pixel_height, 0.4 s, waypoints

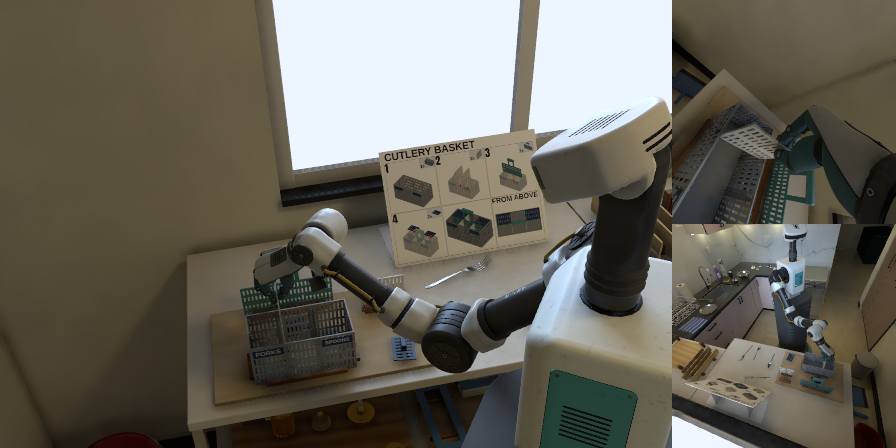R -193 941 1130, -8 95 31, -100 -6 -7, 0, tips 15 38 124, 24 50 125, 6 52 125, -10 43 56, -22 41 51. Base. Camera 1129, -4 56 83, 100 7 0

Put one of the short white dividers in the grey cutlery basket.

R276306156t503518493i498495498m500494497r500499500l500500500 B500500500
